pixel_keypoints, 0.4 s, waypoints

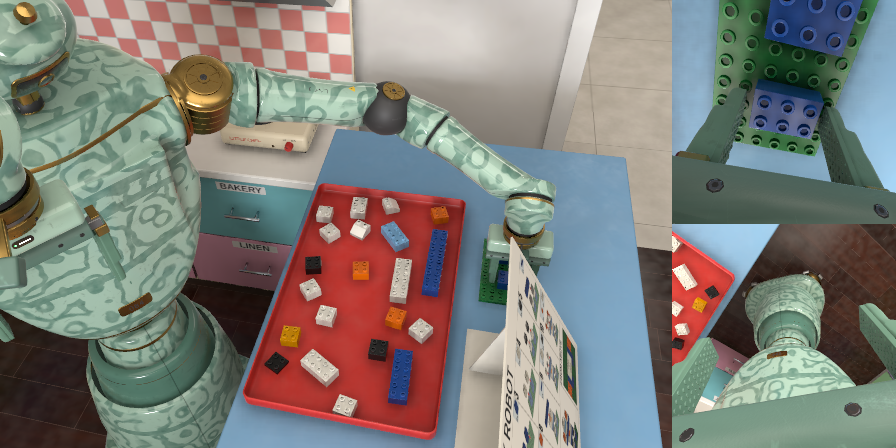R -285 75 627, 6 68 73, -80 47 -37, 110. L 336 103 1164, 6 68 73, 97 13 -20, 57. Base. Camera 964, -6 -68 -73

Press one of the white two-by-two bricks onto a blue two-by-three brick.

R174487500 L658497470666566473631558472 B500500500
